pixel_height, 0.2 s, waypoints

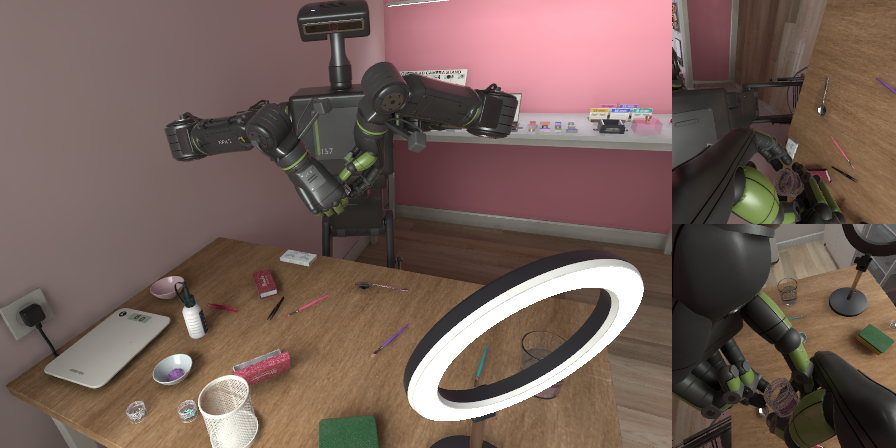R -18 336 768, 23 72 65, 54 46 -70, 3, tips 18 29 124, 18 48 124, 6 47 61, -10 44 56, -22 42 50. L -6 298 756, -70 72 -1, -47 -47 -75, 42, tips 16 -18 125, 24 -75 125, 6 -75 126, -10 -41 66, -21 -39 60. Base. Camera 621, -4 45 89, 100 8 0

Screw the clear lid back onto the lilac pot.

R340203284500500501497t500526492i503479489m501499501r500500500l500500500 L345187323533465501499t500500500i500500500m500499500r500500499l500500500 B500500500
